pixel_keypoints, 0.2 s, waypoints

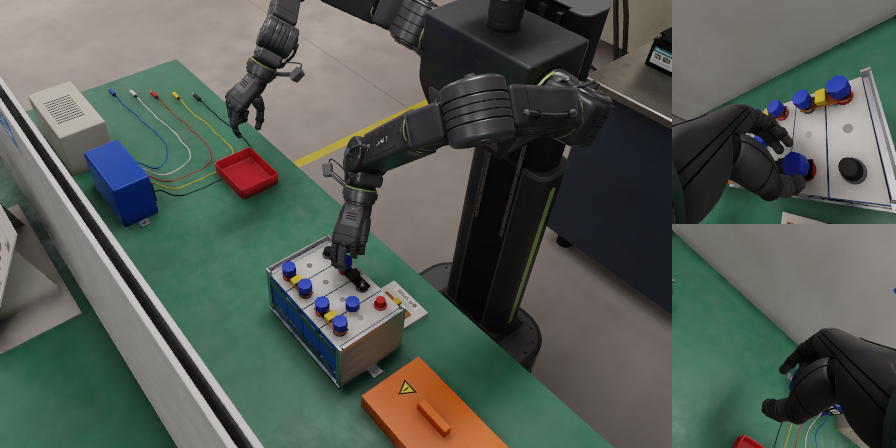R -186 -200 1316, 0 71 71, -80 43 -43, 21, tips 13 16 105, 13 62 105, 5 36 62, -8 34 56, -18 33 50. L 16 62 1201, 1 71 71, 33 -67 67, 33, tips 12 -17 104, 20 -62 106, 5 -62 105, -9 -35 49, -18 -34 45. Base. Camera 1055, 0 -71 -71

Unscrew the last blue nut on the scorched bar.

R406284500420353500404363500t500500500i501500500m500500499r500500500l500500500 L508479501517539493497553508t501499500i500500500m501500501r500501503l501500501 B500500500
